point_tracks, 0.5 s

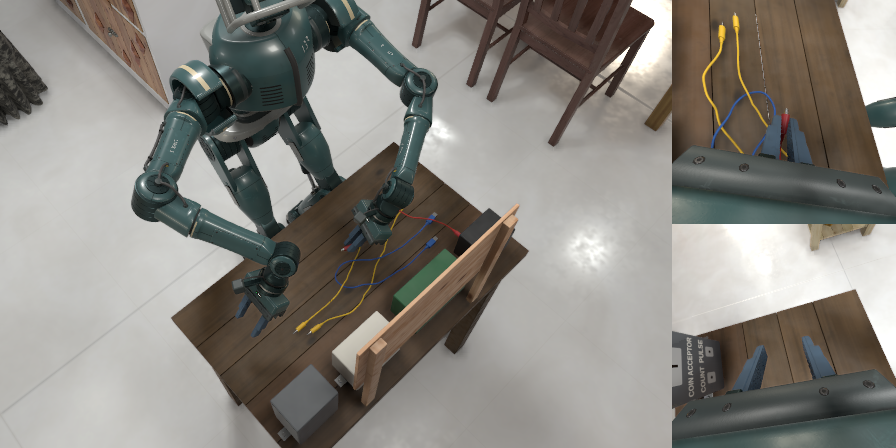R -202 228 1387, -45 73 51, -65 -66 38, 50. L 39 54 1558, -53 62 58, -41 -79 46, 10. Base. Camera 2246, 0 -50 -87
0: (267.8, 286.3, 1.326)
1: (256.6, 332.5, 1.374)
2: (238.8, 310.7, 1.401)
10: (376.3, 215.1, 1.488)
11: (347.5, 239.3, 1.565)
12: (352.3, 248.6, 1.551)
base: (0.000, 0.000, 0.000)

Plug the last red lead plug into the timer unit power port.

0: (268.0, 286.2, 1.325)
1: (256.7, 332.4, 1.374)
2: (238.9, 310.5, 1.400)
10: (382.8, 206.5, 1.494)
11: (359.0, 240.2, 1.556)
12: (364.7, 245.1, 1.549)
